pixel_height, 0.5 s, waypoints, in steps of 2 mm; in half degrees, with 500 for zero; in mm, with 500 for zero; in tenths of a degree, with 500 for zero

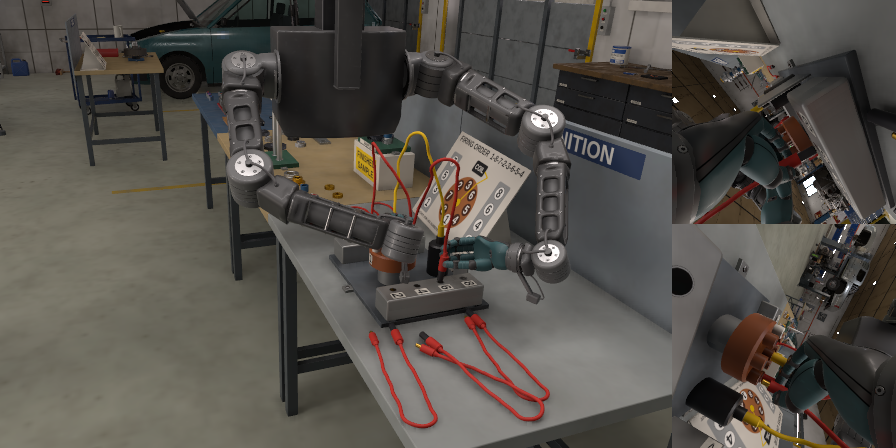R 186 547 1248, 64 25 72, -76 5 65, 10, tips 16 33 125, 22 58 126, 4 58 125, -13 52 122. L 263 580 1160, -99 13 -7, 6 -7 -100, 13, tips 16 -35 124, 22 -62 126, 4 -62 125, -13 -57 123. Base. Camera 1500, 1 39 92, 100 -2 0

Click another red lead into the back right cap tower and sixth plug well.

R408234472500500500490t501520493i498486495m500494498r500499500 L446264455500500500488t501477491i499517494m500507497r500503499 B500500500
